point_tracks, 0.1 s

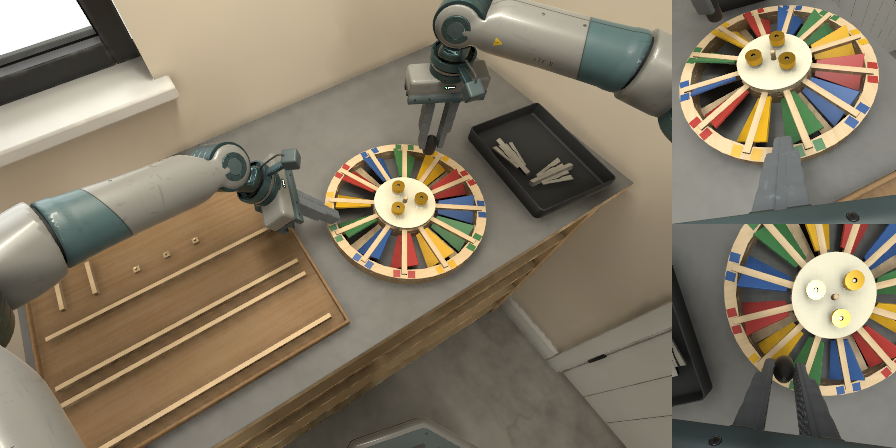R 189 -166 772, 4 50 87, -100 6 1, 24. L -10 -15 759, 62 26 74, 24 84 -50, 0. Base. Camera 1549, -3 -51 -86
0: (442.4, 91.5, 0.668)
1: (441.2, 138.6, 0.771)
2: (418.9, 140.0, 0.772)
10: (286.2, 196.0, 0.671)
11: (331.3, 219.4, 0.754)
12: (329.0, 211.0, 0.764)
base: (0.000, 0.000, 0.000)

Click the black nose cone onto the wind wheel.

0: (427.2, 119.3, 0.638)
1: (421.2, 164.4, 0.743)
2: (411.3, 166.8, 0.741)
10: (286.7, 197.2, 0.674)
11: (331.4, 220.7, 0.757)
12: (329.0, 212.3, 0.767)
